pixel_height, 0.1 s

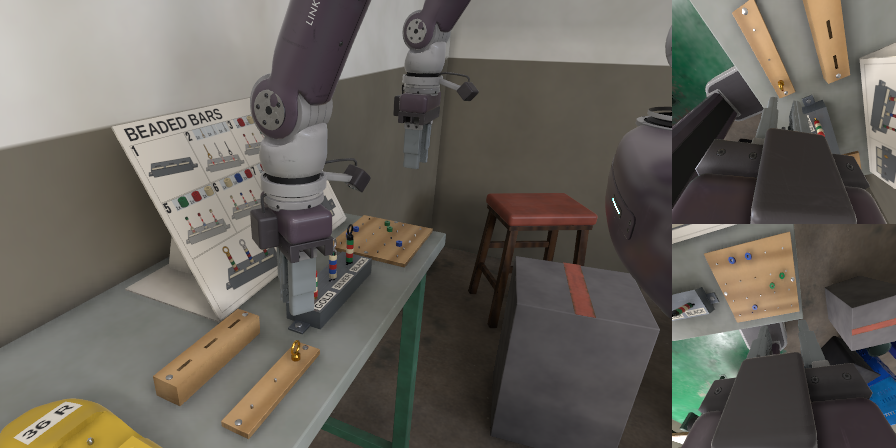R 154 229 837, 0 100 0, 46 0 89, 40. L -44 295 459, 0 100 0, -45 0 89, 20. Base. Camera 389, 0 40 92, 100 -1 0

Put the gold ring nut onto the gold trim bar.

R415158160 L294311076500471500500 B500500500
